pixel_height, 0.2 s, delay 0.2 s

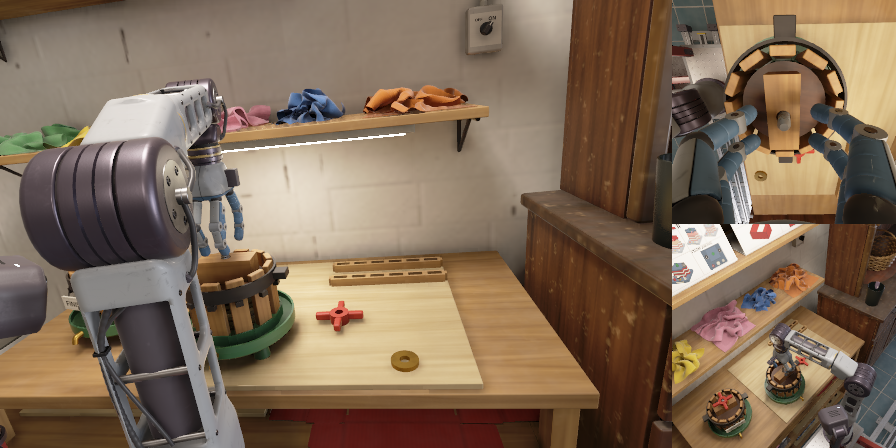R -242 236 699, 0 100 0, 10 0 99, 56, tips 19 -36 147, 18 36 147, -18 36 146, -18 -36 147. Base. Camera 458, -3 31 95, 99 11 0

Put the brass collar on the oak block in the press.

R220234235500500500507t500494501i500506501m500507501r500494501
